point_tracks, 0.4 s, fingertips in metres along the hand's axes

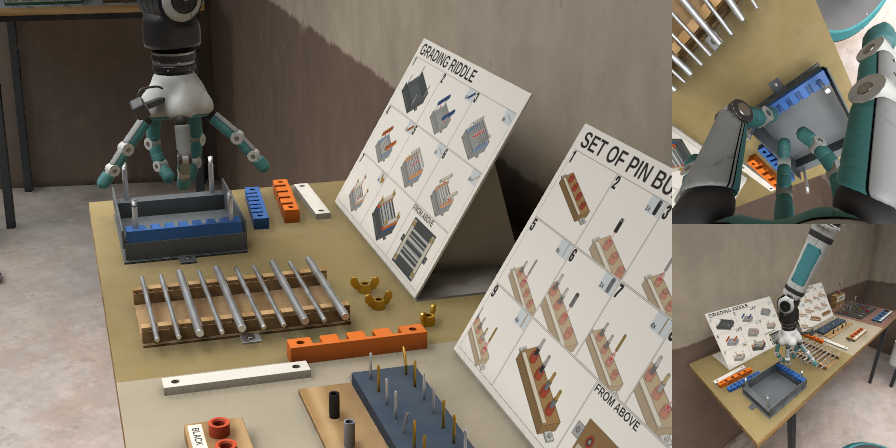R -220 -69 1590, 2 95 31, -26 -30 92, 33, tips 0 -25 146, 109 -35 133, 15 20 147, -14 20 147, -112 -36 130. Base. Camera 578, -1 -94 -33
0: (174.6, 91.3, 1.552)
1: (182.5, 179.6, 1.565)
2: (177.5, 169.9, 1.614)
3 thumb: (0.000, -0.025, 0.146)
4 index: (0.109, -0.035, 0.133)
5 middle: (0.015, 0.020, 0.147)
6 ring: (-0.014, 0.020, 0.147)
7 little: (-0.112, -0.036, 0.130)
base: (0.000, 0.000, 0.000)

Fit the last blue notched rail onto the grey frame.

0: (174.8, 87.7, 1.548)
1: (182.4, 176.2, 1.563)
2: (177.4, 166.0, 1.612)
4 index: (0.113, -0.037, 0.128)
5 middle: (0.015, 0.019, 0.147)
7 little: (-0.112, -0.037, 0.129)
